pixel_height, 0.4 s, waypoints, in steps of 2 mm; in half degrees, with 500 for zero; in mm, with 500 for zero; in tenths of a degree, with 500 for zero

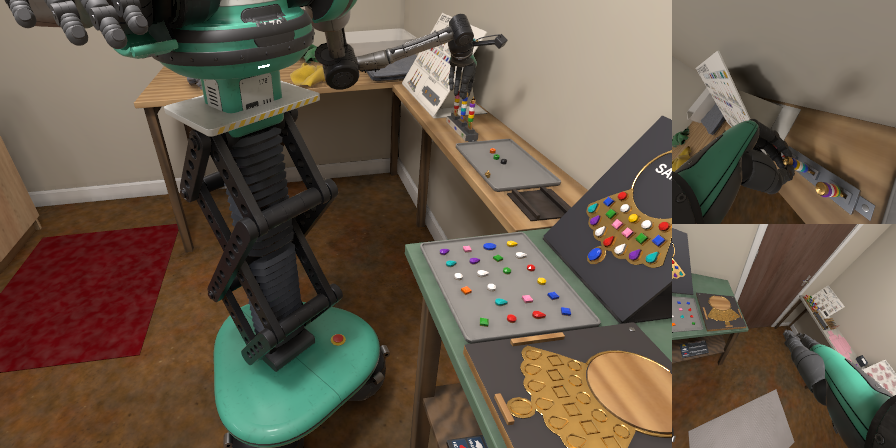R -226 71 418, 0 100 0, 70 0 -72, 30, tips 55 104 74, 27 143 97, 5 153 102, -18 145 97, -40 123 85. L 373 416 1328, -1 100 0, -41 -1 -91, 6, tips 15 -36 124, 21 -61 125, 4 -53 125, -13 -52 122, -28 -54 110. Base. Camera 1334, -2 55 84, 100 4 0

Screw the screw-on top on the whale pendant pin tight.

R087042632500500500499i500500500m500500499r500500500l500500500 L464093459500561500494t501489497i500508498m501502499r500500500l500501500 B500500500
